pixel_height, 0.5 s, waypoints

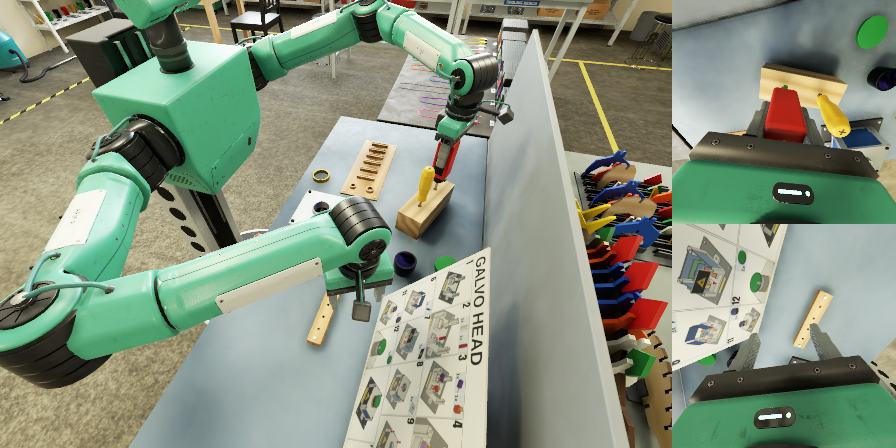R 22 532 273, 0 100 1, -98 0 -19, 74. L 266 485 638, -2 100 2, -64 0 -77, 42. Base. Camera 666, -2 75 66, 100 3 0

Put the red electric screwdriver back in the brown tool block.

R356296134500500500500 L444159176499500499518 B500500500
